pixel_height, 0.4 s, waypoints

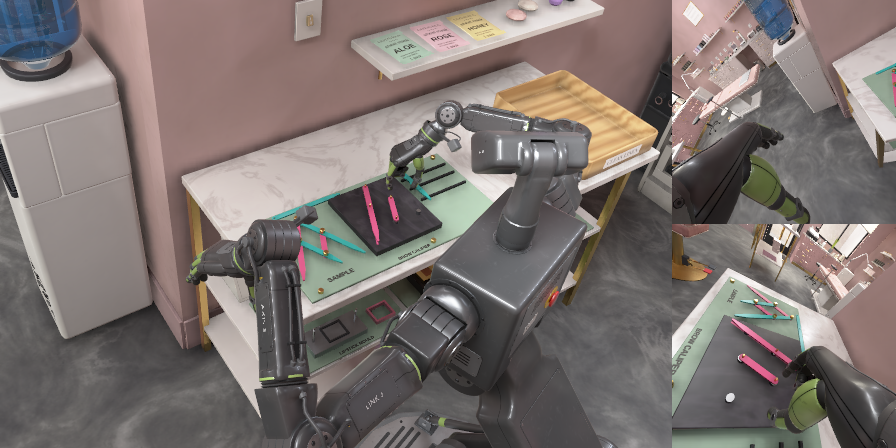R 260 1209 1428, 2 100 -8, -98 0 -21, 31, tips 15 17 125, 15 81 126, 7 44 74, -10 40 66, -21 39 60. L -112 932 804, 0 100 0, 78 0 -62, 96, tips 15 12 123, 21 -106 124, 4 -106 125, -13 -107 122, -28 -104 102. Base. Camera 1289, 5 69 72, 100 -7 0

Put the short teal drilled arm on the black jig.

R410170080505475502485t500507499i500486500m500500500r500500500l500500499 L232288357 B500500500
